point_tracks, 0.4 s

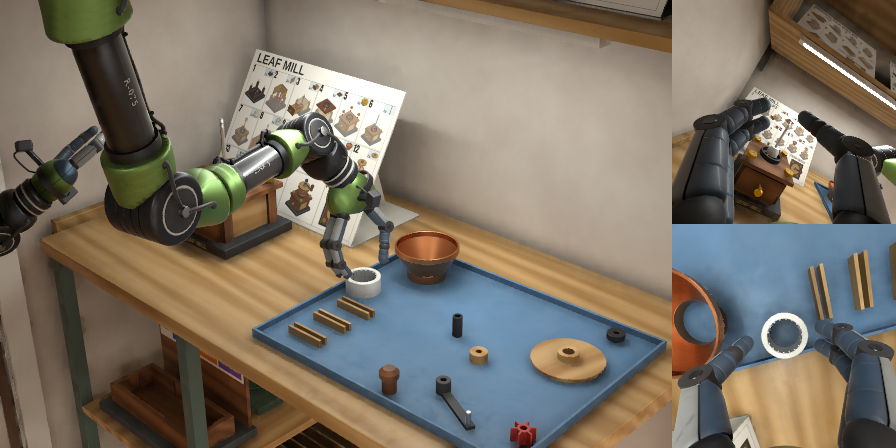R 45 63 1747, 17 97 19, -82 25 -52, 67, tips 0 -43 145, 12 41 147, -12 41 147. L -404 -151 1783, 55 -67 50, 59 -12 -80, 30, tips 0 24 145, 12 -23 146, -12 -23 146. Base. Camera 880, -3 -90 -44
0: (349.6, 191.2, 1.724)
1: (382.3, 253.9, 1.770)
2: (340.7, 267.7, 1.724)
3: (0.000, -0.043, 0.145)
4: (0.012, 0.041, 0.147)
5: (-0.012, 0.041, 0.147)
10: (51.4, 180.0, 1.722)
11: (105.3, 131.9, 1.763)
12: (93.6, 137.5, 1.803)
13: (0.000, 0.024, 0.145)
14: (0.012, -0.023, 0.146)
15: (-0.012, -0.023, 0.146)
base: (0.000, 0.000, 0.000)

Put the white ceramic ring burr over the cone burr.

0: (349.9, 202.9, 1.734)
1: (382.0, 265.0, 1.779)
2: (341.4, 278.8, 1.734)
3: (0.000, -0.041, 0.145)
4: (0.012, 0.040, 0.147)
5: (-0.012, 0.040, 0.147)
10: (51.4, 180.0, 1.722)
11: (105.3, 132.0, 1.763)
12: (93.6, 137.5, 1.802)
